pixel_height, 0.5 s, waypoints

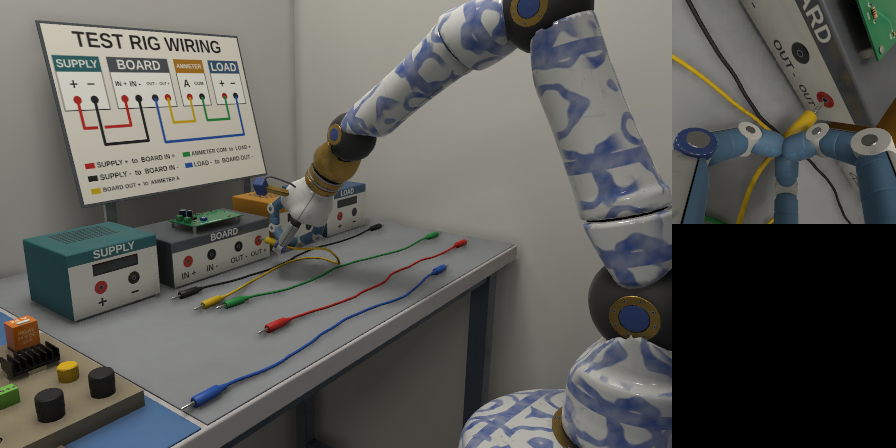R -98 278 948, -49 78 39, 25 -30 92, 1, tips 0 -8 133, 6 4 130, -8 7 134. Base. Camera 323, 0 25 97, 100 0 0

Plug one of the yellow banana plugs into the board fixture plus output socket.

R278246039499501499499t500507495i496497497m508493493 B500501500
